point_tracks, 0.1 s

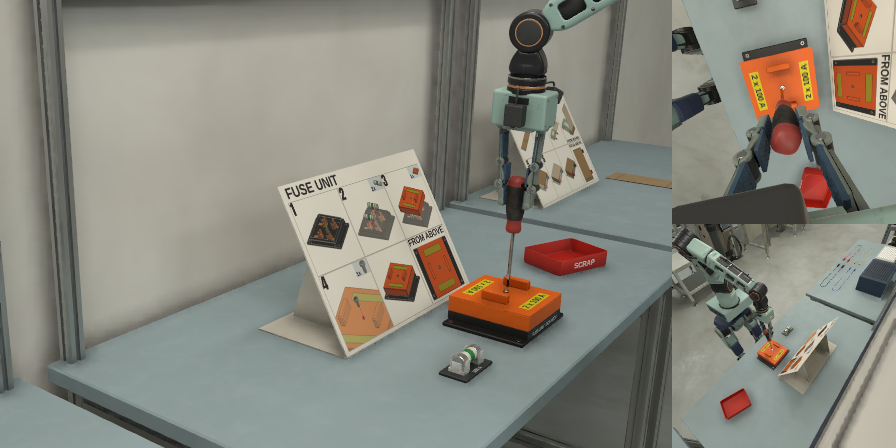R 314 -52 1496, -2 95 33, -84 -20 51, 32. Base. Camera 610, 2 -96 -29
0: (521.6, 125.7, 1.457)
1: (529.5, 196.0, 1.483)
2: (501.2, 190.6, 1.509)
base: (0.000, 0.000, 0.000)

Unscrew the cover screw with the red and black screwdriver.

0: (520.9, 126.0, 1.457)
1: (519.7, 195.2, 1.487)
2: (512.2, 192.3, 1.503)
